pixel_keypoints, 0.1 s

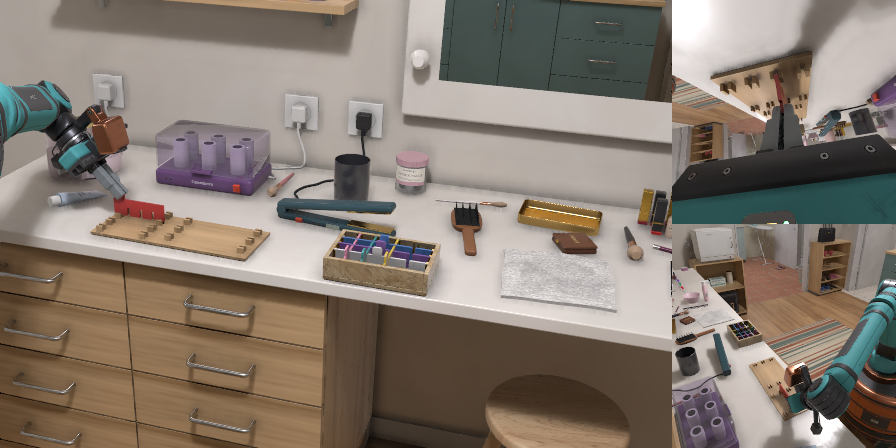R -443 -67 1639, 64 76 11, 29 -38 88, 3. Camera 690, 3 -91 -41

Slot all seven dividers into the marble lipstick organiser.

R244355489281425491286421487
